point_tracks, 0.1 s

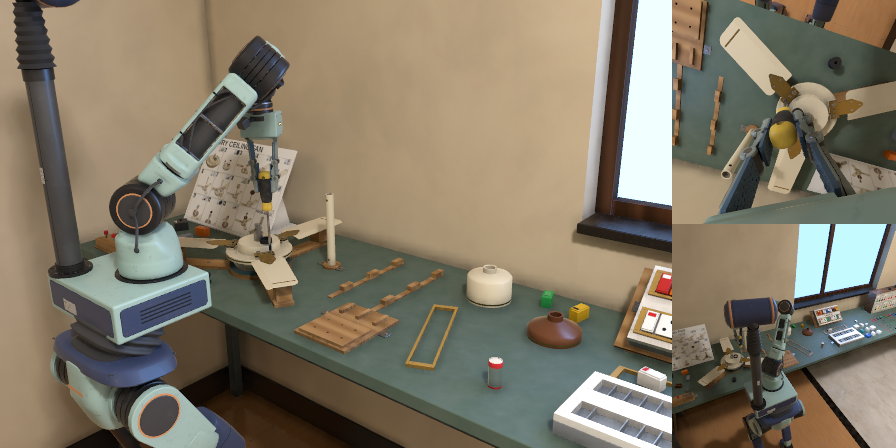R -180 -103 1697, 4 96 28, -98 -1 19, 31. Base. Camera 689, -3 -95 -31
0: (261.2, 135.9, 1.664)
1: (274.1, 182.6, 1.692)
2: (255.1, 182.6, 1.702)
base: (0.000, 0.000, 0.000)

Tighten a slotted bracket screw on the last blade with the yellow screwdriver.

0: (261.1, 135.4, 1.662)
1: (272.3, 182.2, 1.692)
2: (256.6, 182.1, 1.700)
